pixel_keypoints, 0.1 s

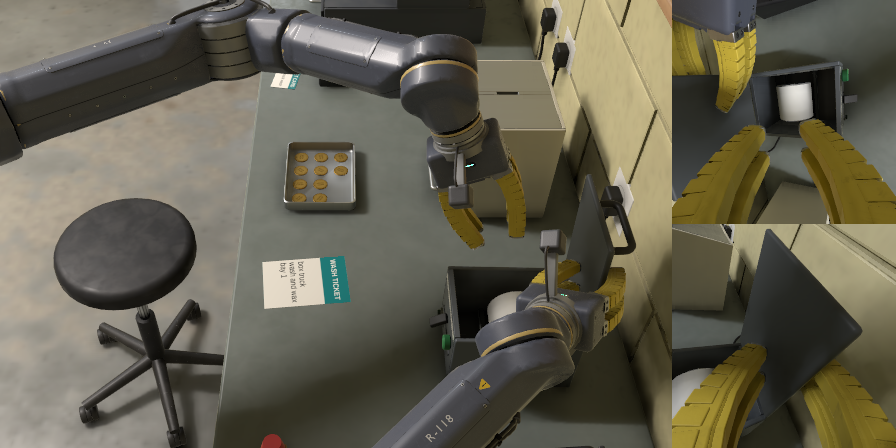R 334 74 996, 57 -27 77, 82 13 -56, 35. L 211 9 1015, 39 75 54, -92 25 31, 32. Camera 982, 0 -70 -72

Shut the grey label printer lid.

R713634502727583501766587503 L644368487655492479691476479
